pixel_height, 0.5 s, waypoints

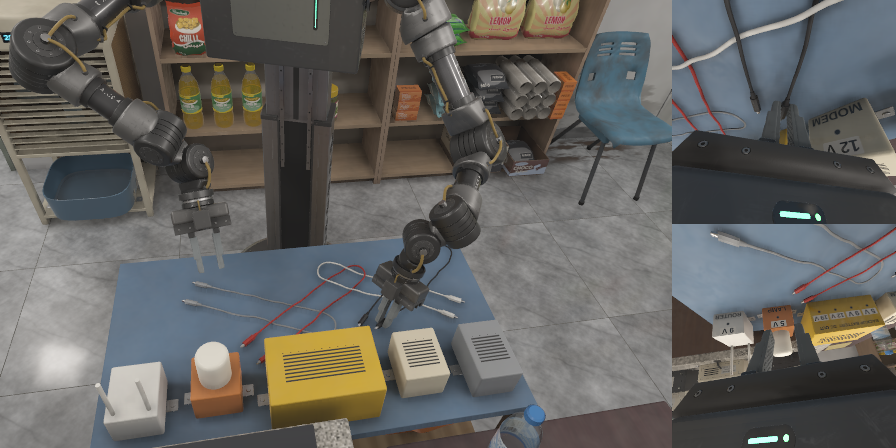R -210 778 686, 22 77 -60, 94 0 35, 29. L 161 907 660, -26 93 -26, 70 0 -71, 10. Base. Camera 937, 4 69 73, 100 -6 0

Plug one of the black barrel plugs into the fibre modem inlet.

R210263159 L391296077500449500490 B500500500
